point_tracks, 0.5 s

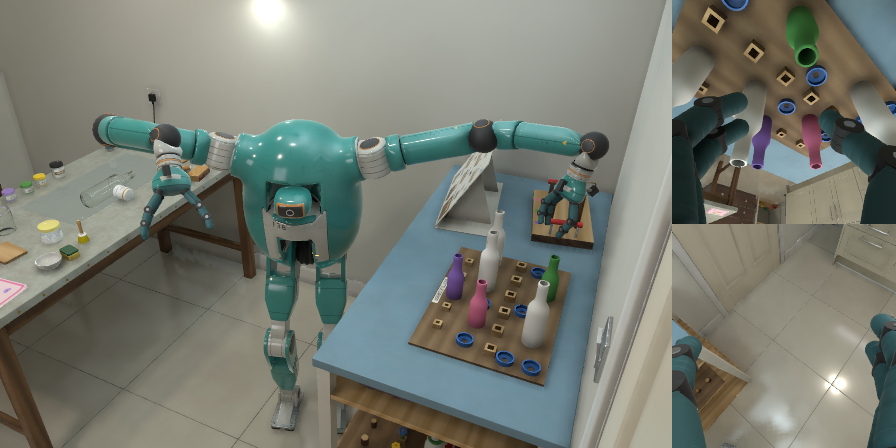R -370 8 1333, 20 93 -30, -97 14 -21, 126, tips 0 -75 146, 12 74 147, -12 74 147. L 580 5 1536, -27 86 44, 22 50 -84, 55, tips 0 36 146, 12 -36 147, -12 -36 147. Base. Camera 1037, -1 -86 -51
0: (170.2, 179.7, 1.369)
1: (207.8, 222.3, 1.349)
2: (143.3, 231.0, 1.317)
3: (0.000, -0.075, 0.146)
4: (0.012, 0.074, 0.147)
5: (-0.012, 0.074, 0.147)
10: (571.9, 185.3, 1.484)
11: (559.4, 232.2, 1.505)
12: (544.3, 218.1, 1.568)
13: (0.000, 0.036, 0.146)
14: (0.012, -0.036, 0.147)
15: (-0.012, -0.036, 0.147)
base: (0.000, 0.000, 0.000)

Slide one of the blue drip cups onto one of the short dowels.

0: (170.1, 179.7, 1.369)
1: (207.8, 222.3, 1.349)
2: (143.3, 231.1, 1.317)
10: (560.9, 197.7, 1.383)
11: (558.0, 247.4, 1.416)
12: (529.7, 234.3, 1.455)
13: (0.000, 0.037, 0.146)
